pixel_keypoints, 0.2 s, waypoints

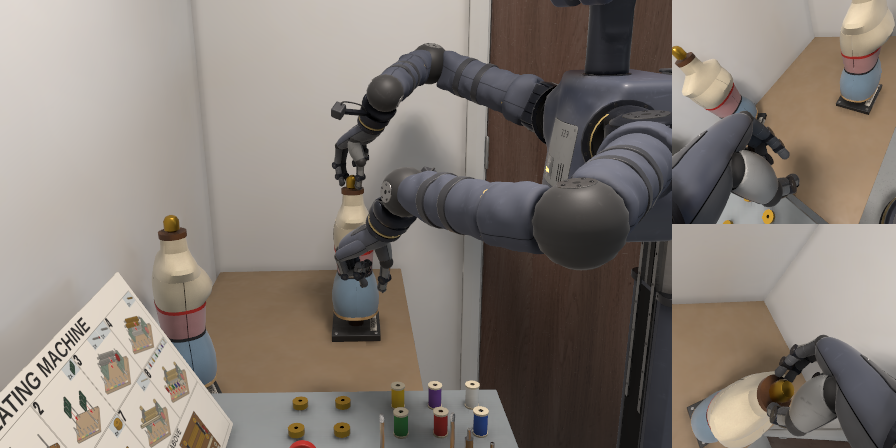R 34 -93 1421, 4 96 29, -56 -22 80, 32, tips 14 23 124, 24 70 125, 6 70 125, -10 41 61, -21 40 55. L 62 99 1106, 19 86 48, 81 14 -57, 10, tips 14 -29 124, 15 -65 126, 6 -44 74, -10 -40 66, -21 -39 60. Base. Camera 680, -3 -96 -29

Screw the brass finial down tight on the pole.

R513353500525437502505432498t501500500i499501500m500500500r500500503l500500502 L523495500542587502529583499t500500500i500500500m500500500r500500500l499500499 B500500500
